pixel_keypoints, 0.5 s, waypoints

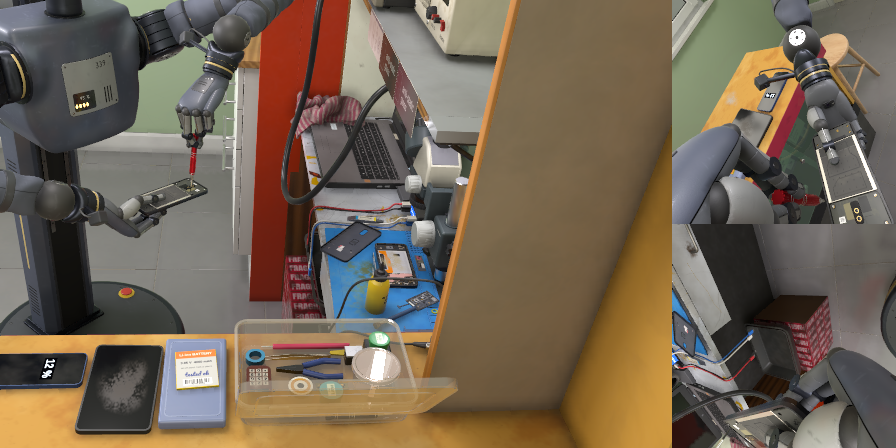R -356 -43 1457, 68 -47 56, 13 83 54, 2, tips 15 36 124, 21 53 125, 4 53 125, -11 49 120, -27 49 109. L -280 -166 1430, -6 84 53, 51 -43 74, 0, tips 14 -39 125, 25 -53 126, 6 -49 124, -10 -41 59, -21 -40 54. Camera 1711, 10 -83 -55

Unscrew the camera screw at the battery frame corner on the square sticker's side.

R275509500324462501326472499t502529487i498479489m500496498r500495498l500500500 L350288502363375491354377501t502491497i498506498m500499500r500500499l500499500
